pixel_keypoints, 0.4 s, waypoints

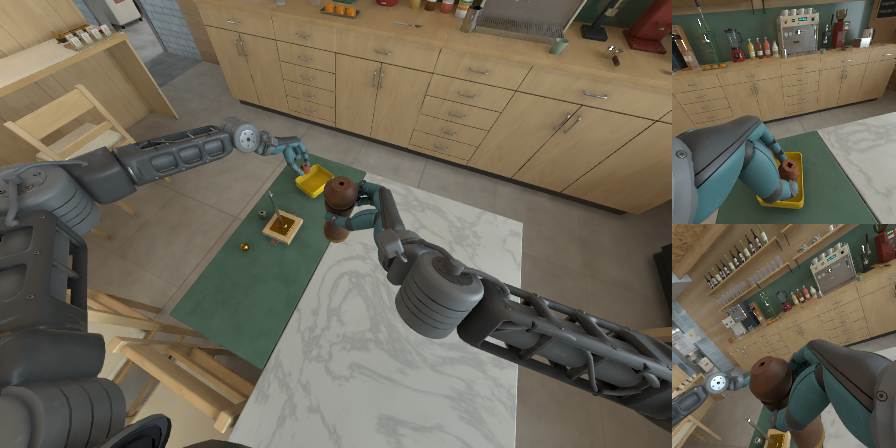R 8 -36 412, -77 -14 62, 49 -74 45, 46, tips 15 16 124, 21 77 125, 4 77 125, -13 73 121. L -103 -185 725, 42 60 68, -36 80 -48, 17, tips 15 -23 124, 15 -65 126, 7 -45 63, -10 -42 56. Base. Head 25 59. Camera 676, 0 -51 -86

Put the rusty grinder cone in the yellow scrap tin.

R565479499496484507510455492t501517497i499490498m501494498r500497499 L467372630478421621482416607t501488497i501513496r500501501 B500500500
